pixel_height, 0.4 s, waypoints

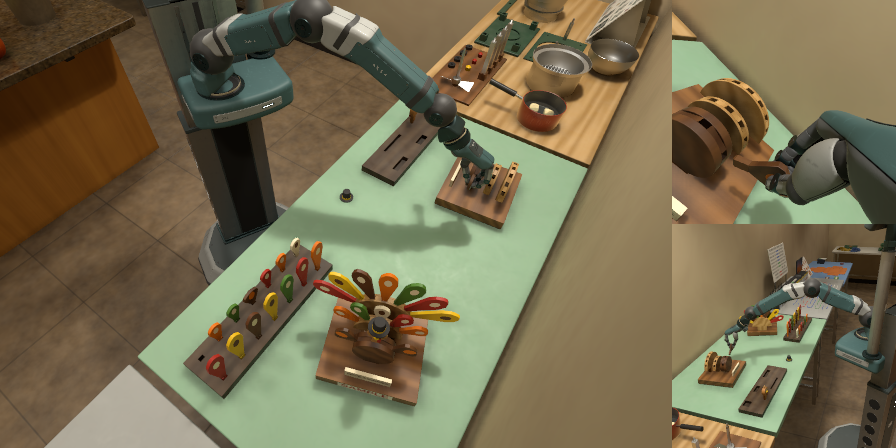R 372 785 745, 8 100 2, 89 -6 -46, 2, tips 15 37 124, 22 55 126, 4 55 125. Base. Camera 920, 1 80 60, 100 -1 0

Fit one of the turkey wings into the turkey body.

R472178131501499499498t502520492i499487495m500493497 B500500500
